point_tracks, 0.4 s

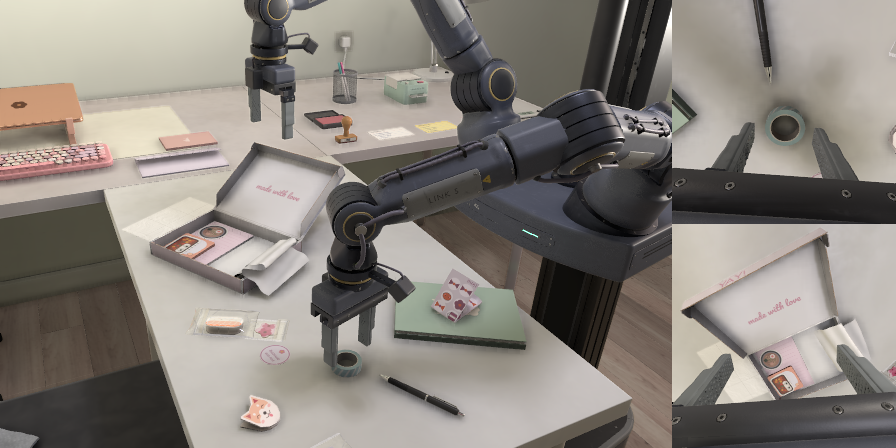R -128 -197 1200, -3 88 47, 59 39 -70, 110. L 18 183 911, -3 88 47, -73 31 -61, 61. Camera 628, 3 -88 -47
0: (268.4, 61.4, 1.143)
1: (253.5, 114.0, 1.245)
2: (287.7, 132.3, 1.154)
10: (350.1, 278.0, 0.855)
11: (327.1, 357.4, 0.886)
12: (365.9, 334.1, 0.936)

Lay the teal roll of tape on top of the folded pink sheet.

0: (268.4, 61.5, 1.143)
1: (253.4, 114.2, 1.245)
2: (287.6, 132.4, 1.154)
10: (349.4, 289.9, 0.863)
11: (332.5, 364.6, 0.902)
12: (360.0, 347.6, 0.937)
